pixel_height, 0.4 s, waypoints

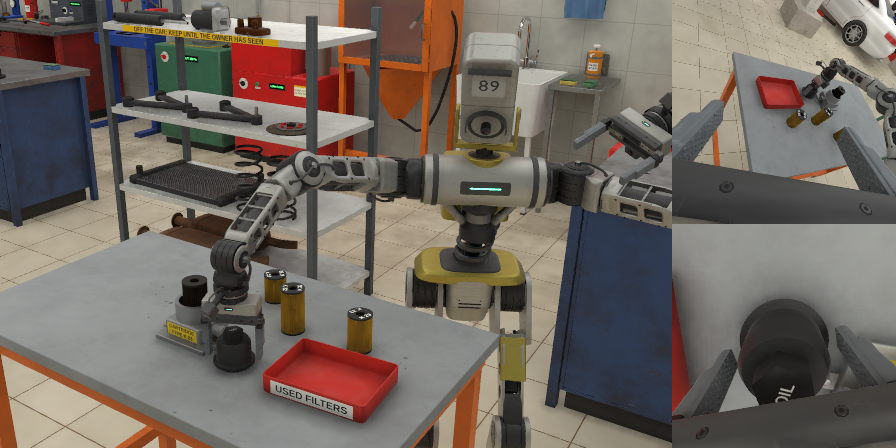R -200 782 1294, 0 100 0, -99 0 15, 95. L 511 387 1343, -83 41 -37, -52 -34 79, 110. Base. Camera 815, 0 36 93, 100 -1 0

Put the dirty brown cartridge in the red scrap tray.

R232343047500501500500 L601159428 B500500500
